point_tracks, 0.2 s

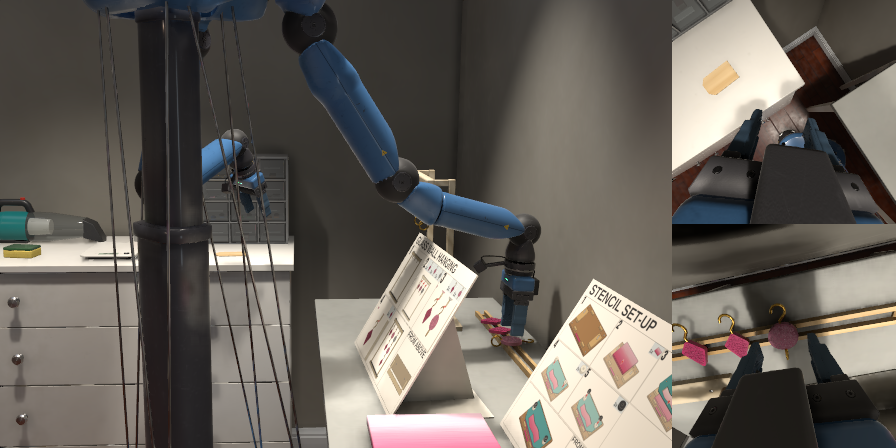R 405 234 1636, -8 98 16, 5 16 -99, 65. L -227 -41 2062, 22 81 55, 77 21 -61, 61. Base. Camera 554, 1 -99 -16
0: (517.4, 273.8, 1.617)
1: (505.9, 319.2, 1.678)
2: (516.9, 330.4, 1.594)
10: (244.6, 173.7, 1.996)
11: (266.5, 211.4, 2.037)
12: (247.0, 206.0, 2.087)
base: (0.000, 0.000, 0.000)

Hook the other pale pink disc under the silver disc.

0: (517.2, 279.8, 1.620)
1: (505.8, 324.9, 1.681)
2: (516.8, 336.4, 1.598)
10: (244.7, 173.7, 1.996)
11: (266.6, 211.4, 2.037)
12: (247.1, 206.0, 2.086)
